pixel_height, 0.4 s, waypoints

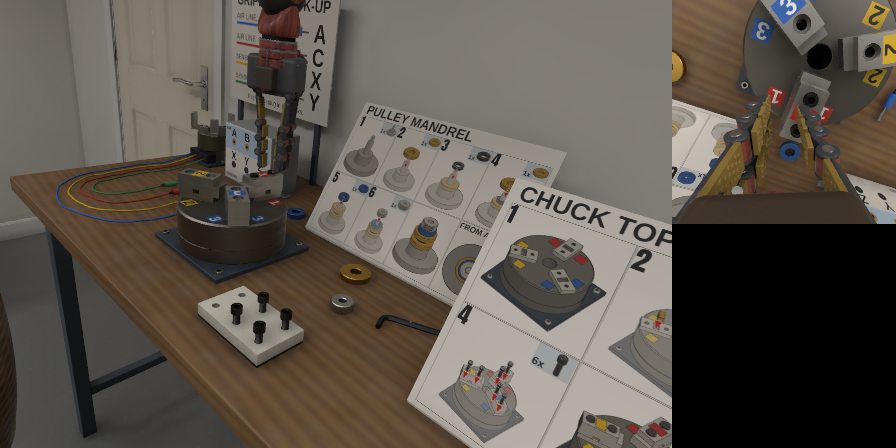R -92 237 801, 0 100 0, -93 0 36, 26. Camera 408, 5 41 91, 99 -11 0

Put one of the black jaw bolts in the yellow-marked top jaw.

R270171170500413501500
